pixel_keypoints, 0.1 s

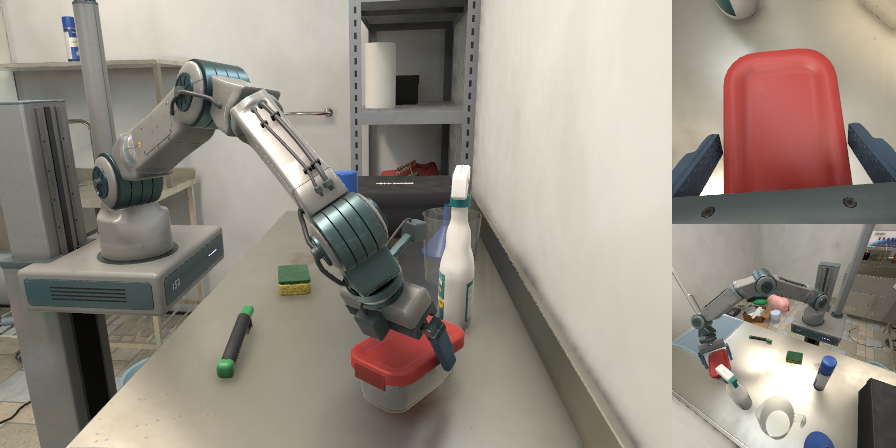R 101 166 688, 39 71 59, 72 17 -67, 110. Camera 1306, -2 -96 -27

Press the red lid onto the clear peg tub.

R543597498536656498613703498
